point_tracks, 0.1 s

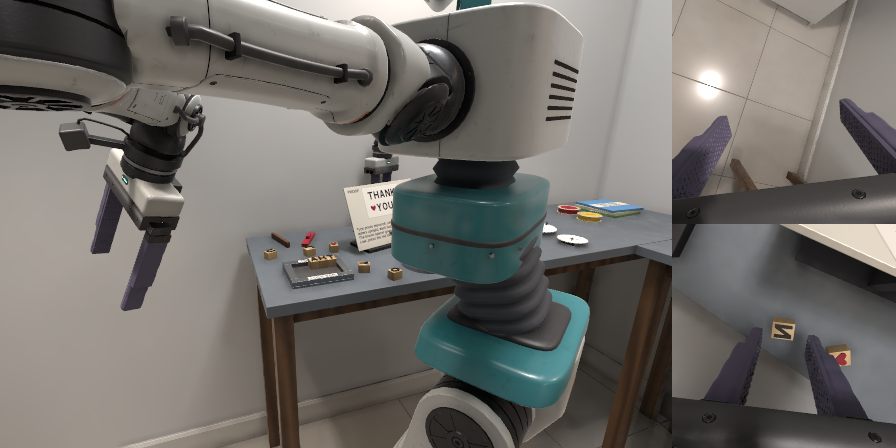R 147 -58 1225, -1 95 31, -67 22 -70, 46. L -319 69 529, -45 82 34, -66 -57 50, 115. Base. Camera 1174, -1 -96 -29
0: (380.5, 170.2, 1.188)
1: (384.4, 203.9, 1.249)
2: (372.8, 207.6, 1.202)
10: (137.3, 200.8, 0.488)
11: (99.5, 242.9, 0.563)
12: (133.1, 302.1, 0.496)
base: (0.000, 0.000, 0.000)

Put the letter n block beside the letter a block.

0: (380.9, 172.6, 1.191)
1: (384.4, 206.2, 1.252)
2: (372.9, 209.9, 1.205)
